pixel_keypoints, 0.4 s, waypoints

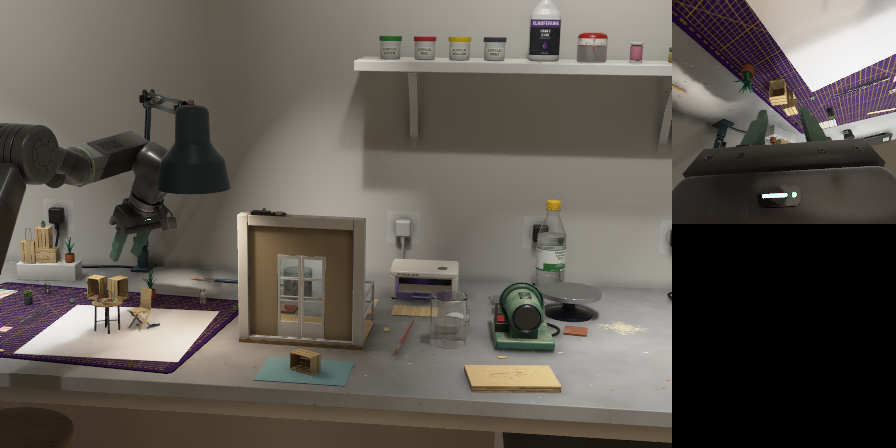R -446 60 2104, -40 78 48, -62 16 -77, 47. Base. Camera 624, 1 -98 -21

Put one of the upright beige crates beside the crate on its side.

R309483514302544512279554511
